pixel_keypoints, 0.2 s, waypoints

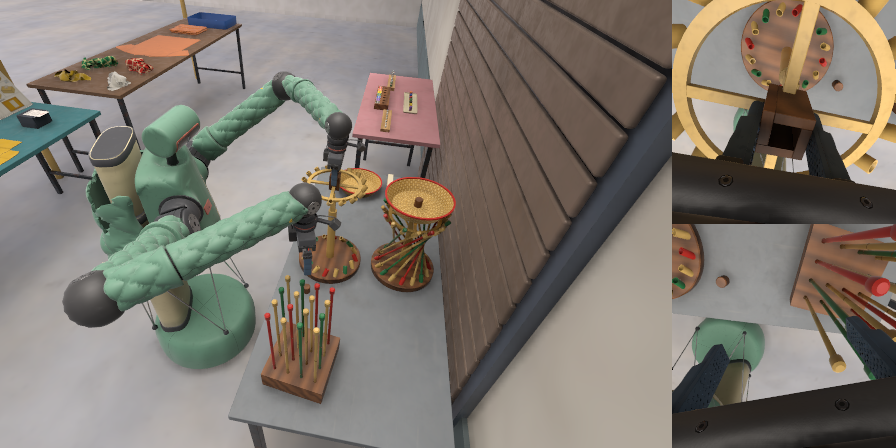R -92 94 1035, -6 75 66, 19 66 -73, 110. L -4 -165 1284, -6 75 66, -14 65 -75, 38. Base. Camera 1868, 5 -75 -66

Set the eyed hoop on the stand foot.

R468501500465523500471571500 L499391497496440500498430494 B500500500
